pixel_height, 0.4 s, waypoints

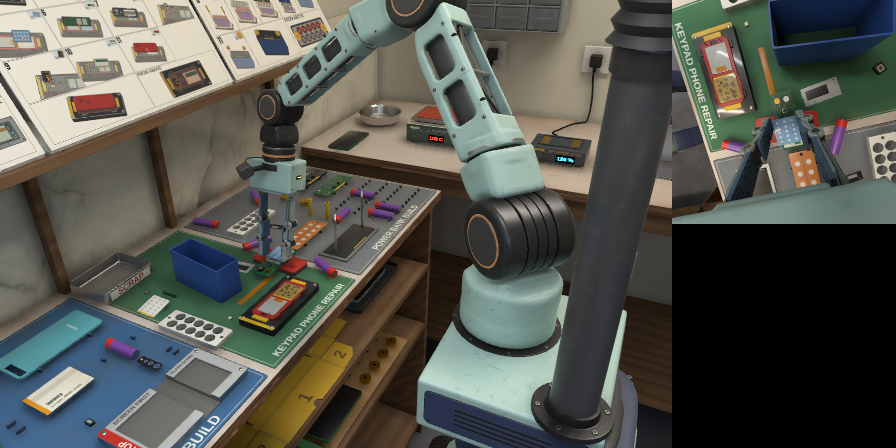R -146 576 978, -10 98 -19, -88 0 48, 41. Base. Camera 623, -2 47 88, 100 4 0

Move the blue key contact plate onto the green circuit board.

R274247040501500500498 B500500500
